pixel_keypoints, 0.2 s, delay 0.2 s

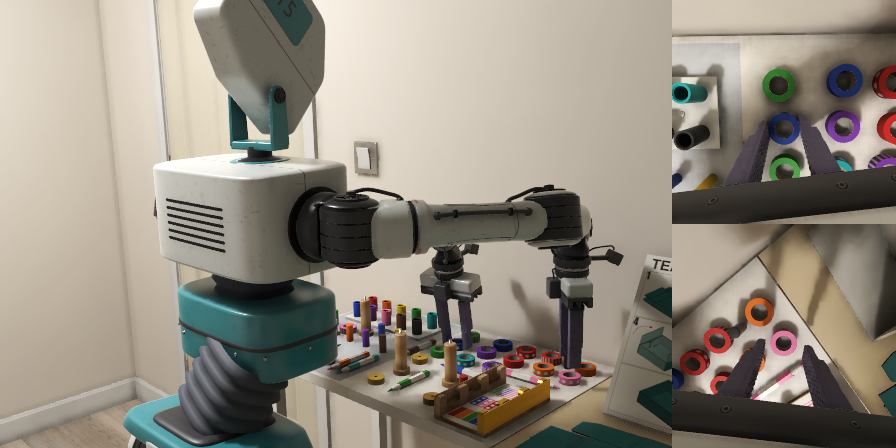R 459 259 1468, 4 98 20, -5 20 -98, 52. L 272 263 1682, 16 93 33, 77 9 -64, 41. Base. Camera 618, -4 -98 -20

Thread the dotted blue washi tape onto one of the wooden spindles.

L613591497629666498609660496 B500500500
